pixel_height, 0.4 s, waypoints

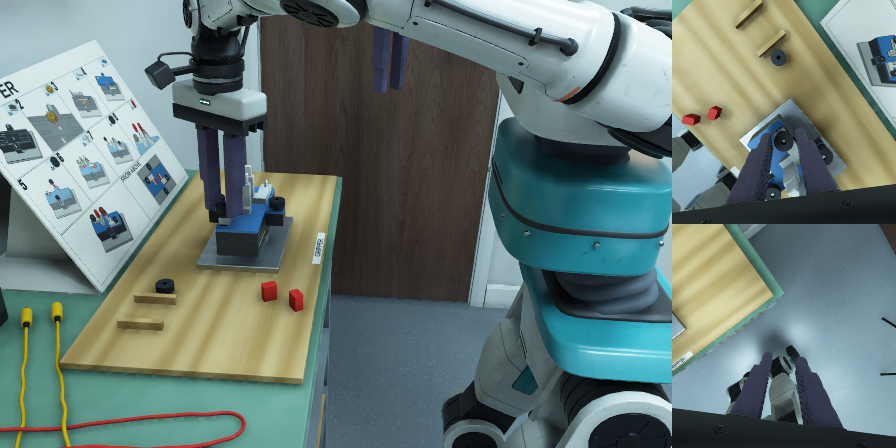R 101 260 1077, 0 100 0, 74 0 67, 31. L -150 363 773, -1 100 0, -82 -1 57, 31. Base. Camera 469, 1 45 89, 100 -3 0

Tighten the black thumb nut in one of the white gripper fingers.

R387083209 L223203107501432500469 B500500500
